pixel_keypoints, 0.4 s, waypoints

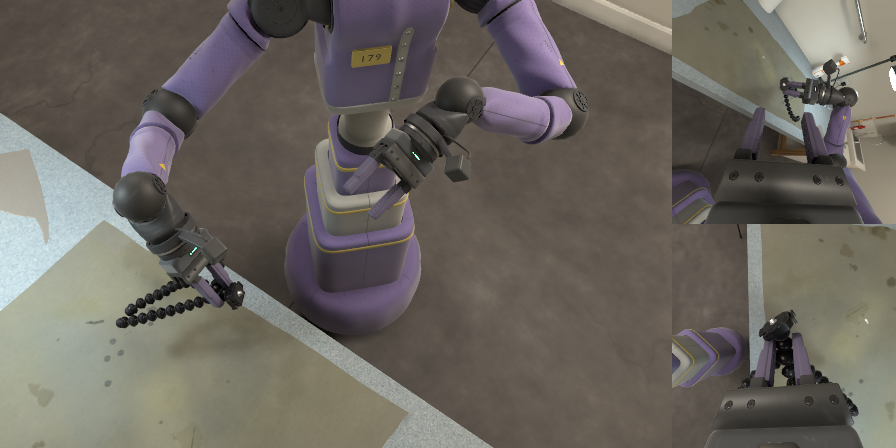R -162 96 836, 49 73 48, -50 68 -53, 19. L 39 -35 781, -70 71 -1, -63 -63 -45, 42. Camera 1838, 1 -47 -88

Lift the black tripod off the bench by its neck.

R347515471416581469411599480 L533397502465491508496522516
